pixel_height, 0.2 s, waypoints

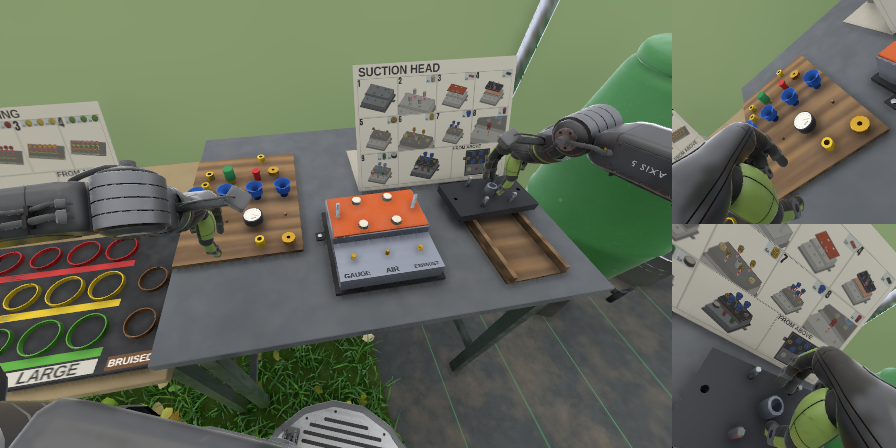R 374 424 501, -1 100 1, 0 -1 100, 41, tips 15 19 124, 24 74 126, 6 75 126, -10 40 66, -21 39 59. L -217 400 311, -1 100 0, 16 0 -99, 23, tips 15 -20 124, 15 -73 125, 6 -44 74, -10 -40 66, -21 -39 60. Base. Head 10 49. Camera 508, 0 75 66, 100 0 0

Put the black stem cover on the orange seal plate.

R491185070500500500501t500500500i500500500m500500499r500500500l499500500 L217238108t500500500i500500500m500500500r500500499l500500499 B500500500
